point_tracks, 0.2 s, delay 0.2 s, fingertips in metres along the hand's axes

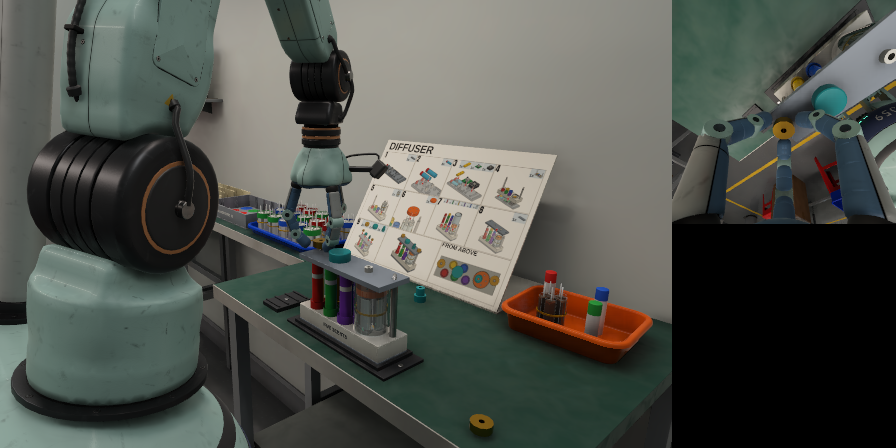R -24 24 771, -1 97 26, -55 21 -81, 32, tips 0 -24 146, 21 12 146, -21 12 146. Base. Camera 360, 0 -97 -25
0: (320.2, 164.0, 0.740)
1: (329.1, 234.4, 0.792)
2: (310.6, 242.2, 0.750)
3 thumb: (0.000, -0.024, 0.146)
4 index: (0.021, 0.012, 0.146)
5 middle: (-0.021, 0.012, 0.146)
base: (0.000, 0.000, 0.000)

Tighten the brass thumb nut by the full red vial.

0: (320.0, 163.3, 0.739)
1: (328.3, 234.2, 0.790)
2: (311.3, 241.1, 0.752)
3 thumb: (0.000, -0.020, 0.146)
4 index: (0.017, 0.010, 0.146)
5 middle: (-0.018, 0.010, 0.146)
